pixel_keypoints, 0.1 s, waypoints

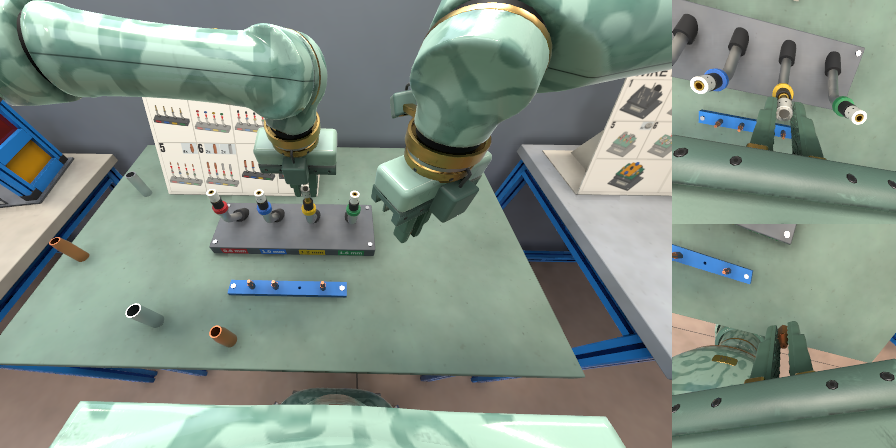R 98 8 332, 1 58 81, 87 -40 28, 10. L -55 -63 437, 0 43 90, 100 2 -1, 17. Base. Camera 507, 0 -59 -81

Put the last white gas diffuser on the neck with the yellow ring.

R598402505565511508576501499 L460371520474446513464445512 B500500500
